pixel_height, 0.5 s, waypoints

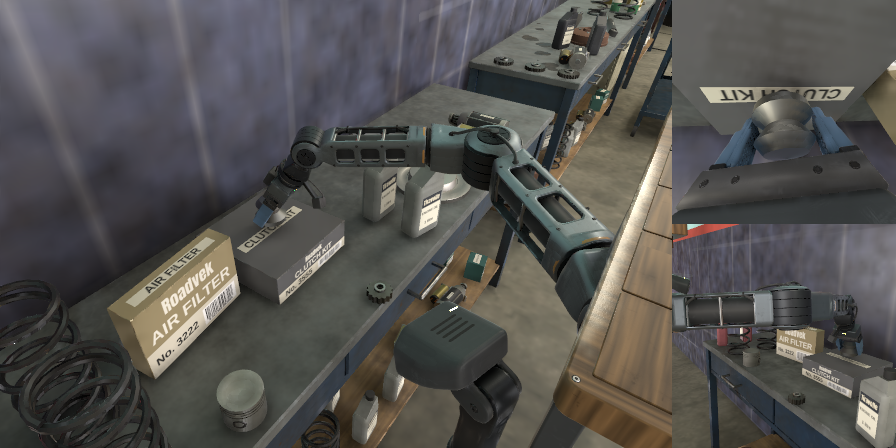R -165 632 879, -49 85 17, -35 -1 -94, 74. Camera 759, 0 61 79, 100 0 0

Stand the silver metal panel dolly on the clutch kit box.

R267209127501500500490
